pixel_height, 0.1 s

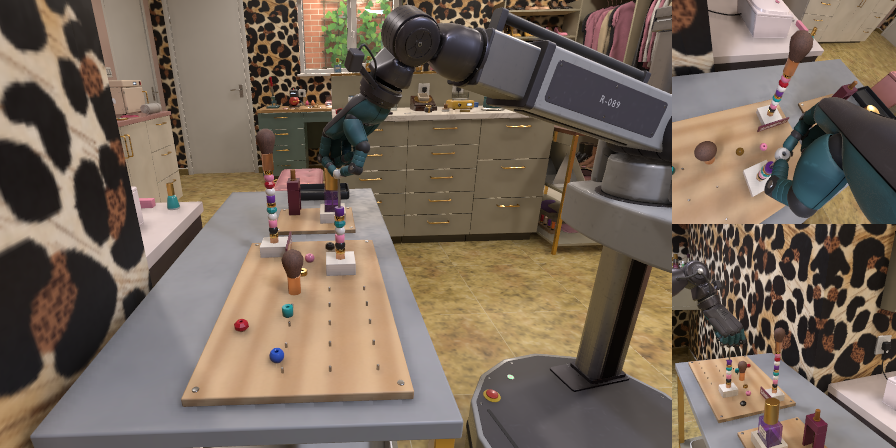R 3 154 615, -9 95 -29, -64 17 75, 0, tips 18 33 104, 18 61 105, 7 33 78, -9 30 71, -18 31 63. Base. Camera 316, -1 35 94, 100 2 0

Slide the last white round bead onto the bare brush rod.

R339187148t500501499i500497499m500500500r500500499l501500500
